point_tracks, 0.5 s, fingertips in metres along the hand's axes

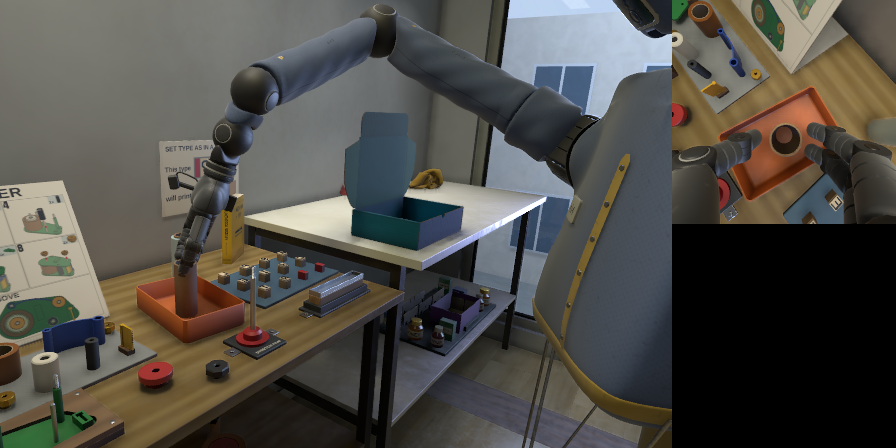R -301 70 936, -39 91 15, -23 -25 94, 57, tips 0 -40 177, 15 39 179, -15 39 178. Camera 438, 5 -97 -25
0: (206.5, 203.3, 0.919)
1: (184.5, 264.2, 0.900)
2: (187.2, 252.0, 0.972)
3 thumb: (0.000, -0.040, 0.177)
4 index: (0.015, 0.039, 0.179)
5 middle: (-0.015, 0.039, 0.178)

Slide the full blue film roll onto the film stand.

0: (203.3, 181.8, 0.979)
1: (179.8, 239.0, 0.954)
2: (187.0, 227.0, 1.045)
3 thumb: (0.000, -0.049, 0.177)
4 index: (0.015, 0.049, 0.179)
5 middle: (-0.015, 0.049, 0.178)
